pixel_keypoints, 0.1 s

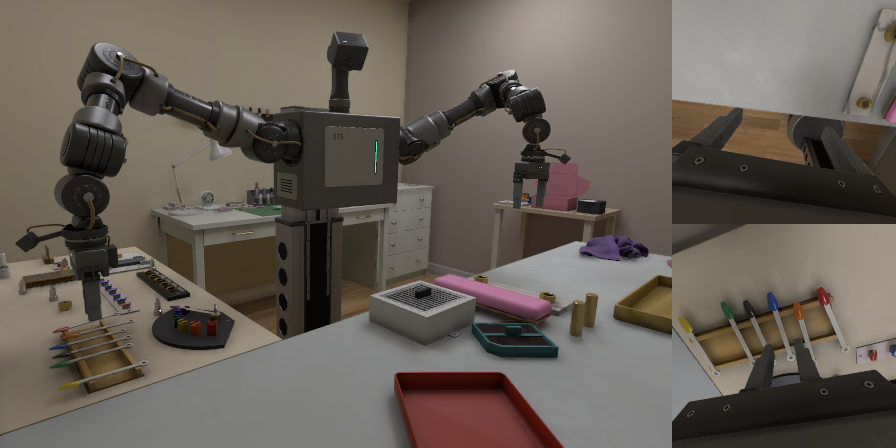R -437 154 755, -1 98 18, -60 -15 78, 28. L 569 -61 1239, -2 98 18, -82 9 -57, 110. Base. Camera 365, 2 -98 -18

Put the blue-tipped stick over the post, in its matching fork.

R245537490253641491247628488 L694406500 B500500500
